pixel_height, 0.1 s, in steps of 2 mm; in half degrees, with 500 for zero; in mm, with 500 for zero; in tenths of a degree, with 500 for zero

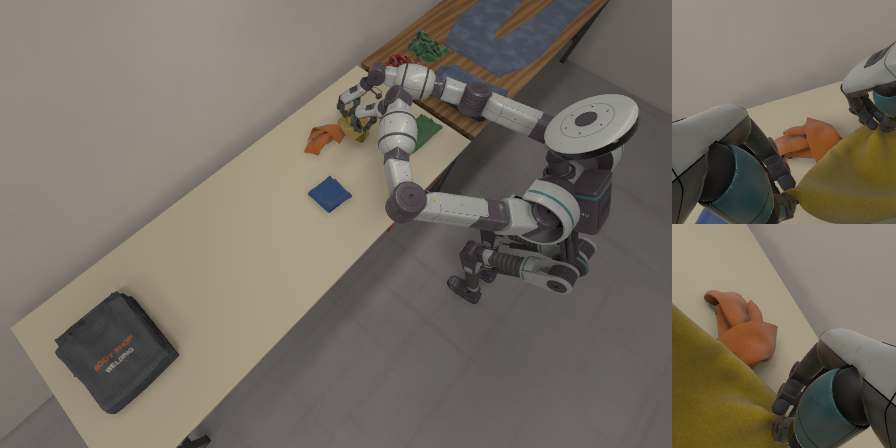R 90 1323 1244, -4 100 0, -99 -4 -9, 0, tips 22 50 151, 30 71 154, 6 69 154. L 149 1202 1048, -3 100 0, 98 3 -22, 1, tips 21 -50 151, 29 -71 154, 6 -70 153. Base. Camera 2178, 2 90 43, 100 -2 0

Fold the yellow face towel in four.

R347112430t500505498i500495498m500498499 L362127488500500500499t501494498i500506498m500501500 B500500500
